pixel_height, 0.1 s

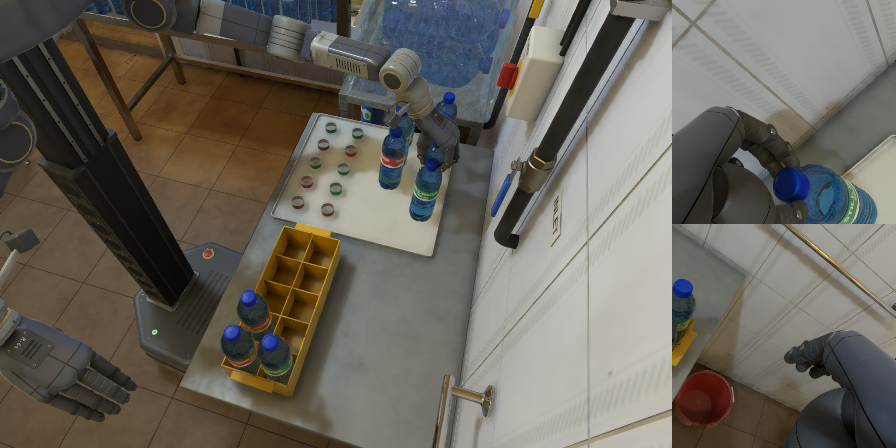R -347 637 182, 0 100 0, 92 0 -40, 96, tips 15 -12 123, 21 106 124, 4 106 125, -13 107 122, -28 104 102. L 222 786 704, 0 100 0, -90 0 44, 25, tips 15 -26 125, 24 -66 126, 6 -65 126, -10 -41 66, -21 -39 59. Base. Camera 995, -1 83 56, 100 1 0

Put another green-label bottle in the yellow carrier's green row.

R092371358 L432162209500500500484t502477491i497512496m500511495r500500498l500500498 B500500500
